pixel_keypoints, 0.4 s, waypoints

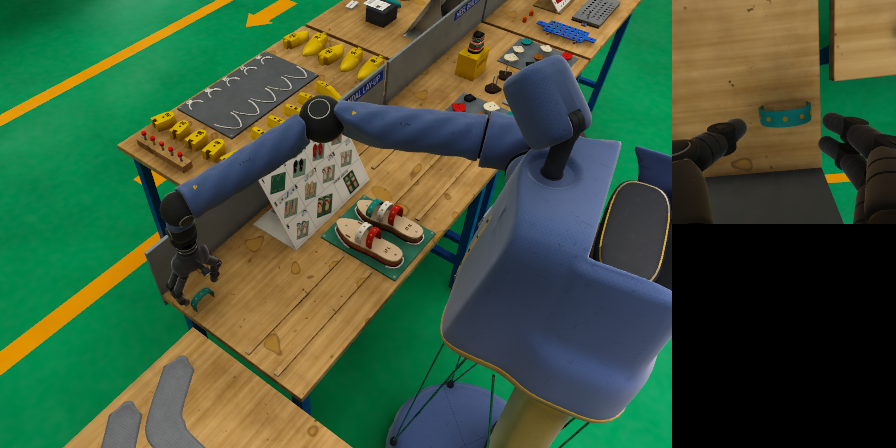R -409 187 1724, 0 67 74, -73 51 -46, 86, tips 0 -55 177, 15 54 178, -15 53 178. Base. Camera 1484, 0 -67 -74

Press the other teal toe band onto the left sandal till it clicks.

R356559505379581505347612503t500500500i500499500m500500500 B500500500
